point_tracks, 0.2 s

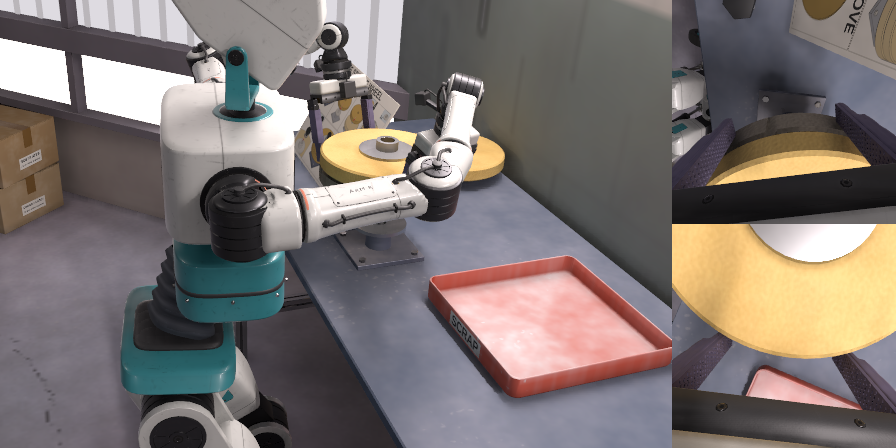R 186 -53 1671, -20 74 64, 81 -24 53, 128. L 24 -168 1868, 12 96 25, 81 -24 54, 128. Base. Camera 913, 4 -88 -47
0: (441.9, 150.6, 1.594)
1: (397.6, 205.6, 1.631)
2: (452.0, 189.5, 1.710)
10: (339.1, 97.4, 1.838)
11: (370.6, 143.6, 1.908)
12: (318.9, 156.0, 1.829)
base: (0.000, 0.000, 0.000)

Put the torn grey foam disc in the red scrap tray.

0: (438.1, 148.2, 1.598)
1: (392.7, 201.5, 1.639)
2: (447.6, 185.7, 1.716)
10: (340.2, 97.9, 1.833)
11: (373.0, 144.2, 1.898)
12: (320.8, 156.7, 1.820)
